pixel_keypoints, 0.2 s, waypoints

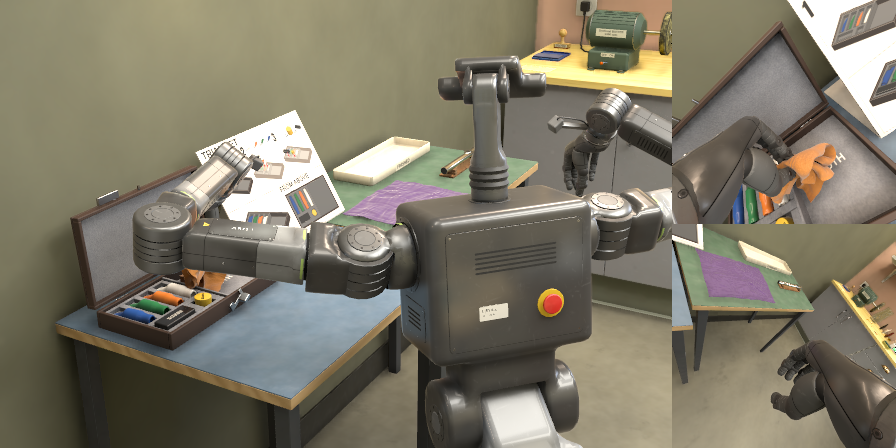R 517 -79 2005, 3 93 37, -11 -37 92, 27, tips 15 26 124, 21 68 125, 4 68 125, -13 67 122, -28 70 110. L -279 43 1922, 2 93 37, 83 19 -53, 1, tips 14 -29 123, 23 -44 123, 6 -44 124, -10 -43 56, -22 -42 51. Base. Camera 862, -2 -93 -37

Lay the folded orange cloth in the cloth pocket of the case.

R741364500740448501734440499t500501500i500501500m500500500r500500500l500500500 L369456513376537514371535512t506462482i493516490m497516489r500500500l500500500 B500500500
